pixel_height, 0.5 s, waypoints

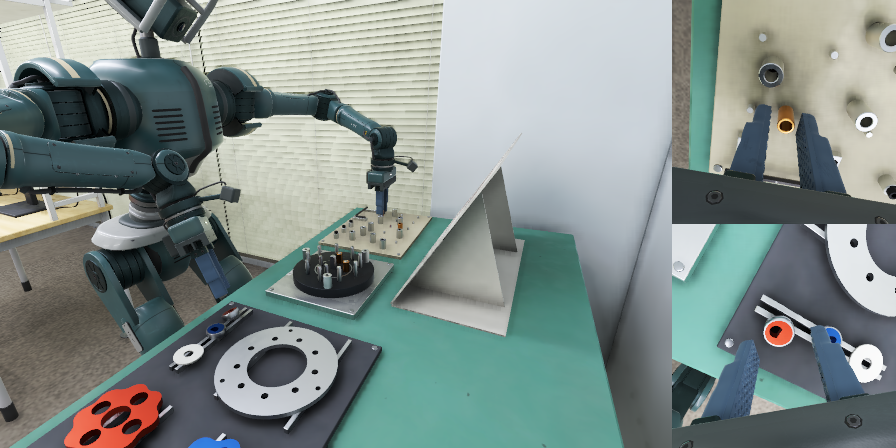R -204 303 527, 38 90 -21, 23 -31 -92, 42. L 127 339 1022, -1 100 1, -46 0 -89, 22. Base. Camera 363, -1 35 94, 100 3 0

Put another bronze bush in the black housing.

R219285061 L381208023500500500478 B500500500
